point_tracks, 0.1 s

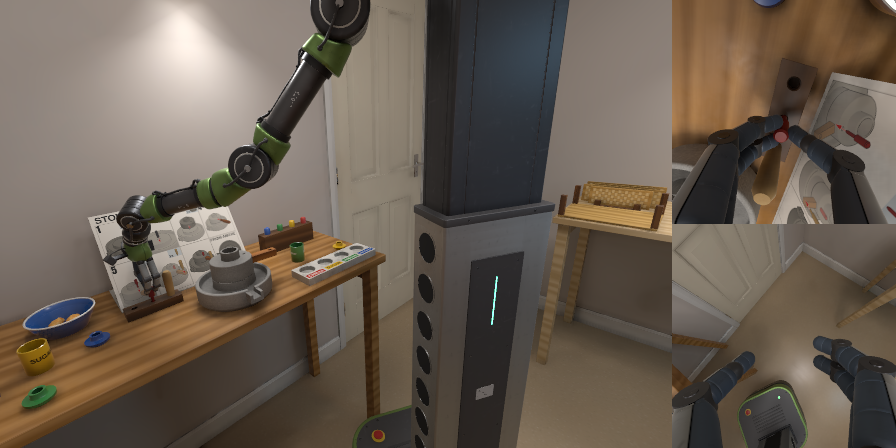R 496 -171 1263, 8 66 75, 100 -2 -9, 64, tips 0 -41 145, 12 40 147, -12 40 146. L -542 183 951, 13 96 26, -79 -6 61, 6, tips 0 12 145, 12 -10 146, -12 -12 146. Base. Camera 511, -6 -95 -31
0: (470.9, 153.0, 1.173)
1: (452.8, 179.0, 1.266)
2: (475.2, 178.2, 1.259)
3: (0.000, -0.041, 0.145)
4: (0.012, 0.040, 0.147)
5: (-0.012, 0.040, 0.146)
10: (136.0, 247.5, 0.919)
11: (145.9, 285.5, 0.959)
12: (149.8, 287.1, 0.943)
13: (0.000, 0.012, 0.145)
14: (0.012, -0.010, 0.146)
15: (-0.012, -0.012, 0.146)
base: (0.000, 0.000, 0.000)

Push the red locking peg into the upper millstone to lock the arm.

0: (471.0, 153.0, 1.173)
1: (452.8, 179.0, 1.266)
2: (475.3, 178.2, 1.259)
10: (134.6, 235.3, 0.906)
11: (145.1, 274.5, 0.943)
12: (147.9, 275.8, 0.931)
13: (0.000, 0.006, 0.142)
14: (0.012, -0.005, 0.144)
15: (-0.012, -0.007, 0.144)
